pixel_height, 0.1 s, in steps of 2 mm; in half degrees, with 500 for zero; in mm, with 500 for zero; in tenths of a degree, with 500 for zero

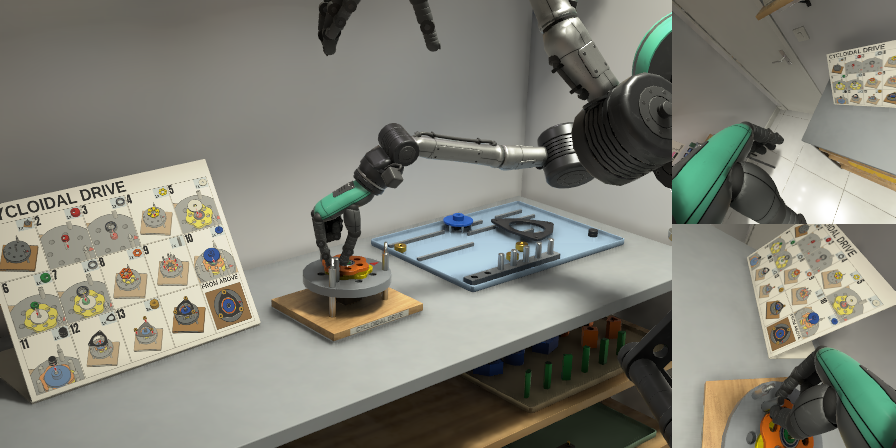R -2 655 1661, -1 100 0, -100 -1 -5, 1, tips 15 34 125, 16 56 126, 6 45 63, -11 43 56, -22 42 50. L 52 207 1198, 0 100 -1, 100 0 3, 96, tips 15 12 123, 21 -106 124, 4 -106 125, -13 -107 122, -28 -104 102. Base. Camera 1572, 0 34 94, 100 0 0

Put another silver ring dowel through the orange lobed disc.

R333258458500500500499t501509497i502490497m500500500r500500500l501499501 L380040683 B500500500
